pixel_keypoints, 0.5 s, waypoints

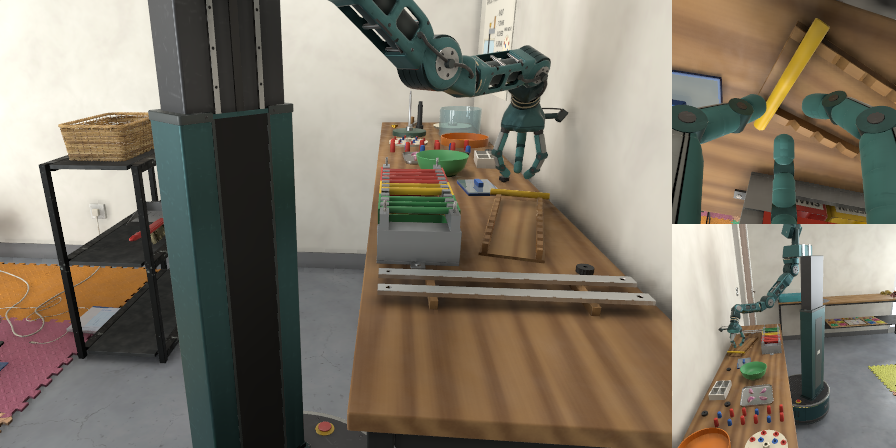R 414 -123 1158, 2 93 36, -36 34 -87, 34, tips 0 -25 152, 22 13 153, -22 13 153. Base. Camera 355, -1 -94 -33

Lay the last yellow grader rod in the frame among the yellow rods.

R684352499679425500677435509t500503499i495497498m504497498 B500500500
